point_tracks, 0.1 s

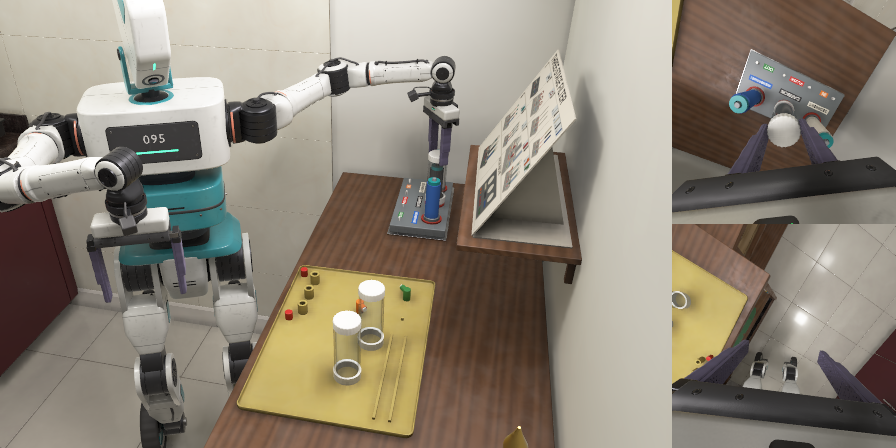R -365 126 1194, 1 85 53, -99 10 -14, 128. L 298 -196 1815, 3 85 53, -33 -49 80, 56. Base. Camera 985, -1 -85 -53
0: (133.1, 236.3, 1.131)
1: (184.0, 284.3, 1.204)
2: (104.6, 293.3, 1.184)
10: (439.6, 116.9, 1.751)
11: (431.2, 150.3, 1.846)
12: (443.4, 160.9, 1.784)
base: (0.000, 0.000, 0.000)

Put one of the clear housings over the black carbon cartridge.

0: (133.0, 236.4, 1.131)
1: (183.9, 284.4, 1.204)
2: (104.6, 293.4, 1.184)
10: (440.1, 117.4, 1.751)
11: (427.5, 150.5, 1.847)
12: (447.6, 161.6, 1.783)
